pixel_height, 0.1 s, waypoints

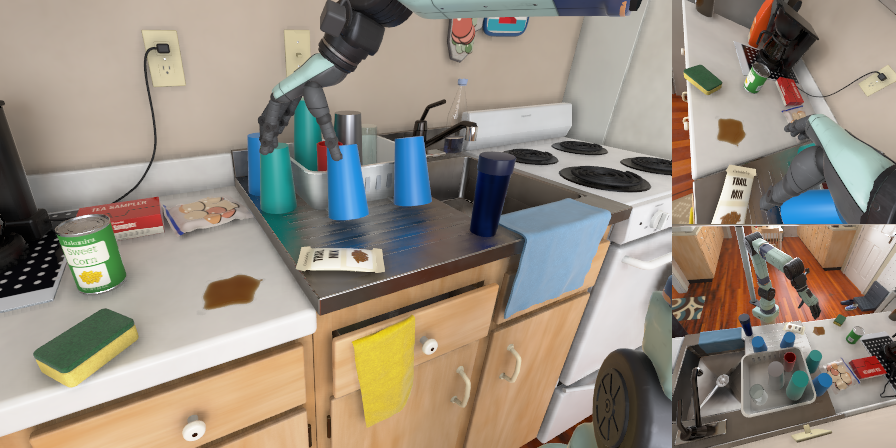R -55 142 548, 0 100 0, -94 0 34, 96, tips 15 -12 123, 21 106 124, 4 106 125, -13 107 122, -28 104 102. Camera 362, 0 44 90, 100 0 0

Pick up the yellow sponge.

R295152217t500505501i500495501m500495500r500495500l500497502
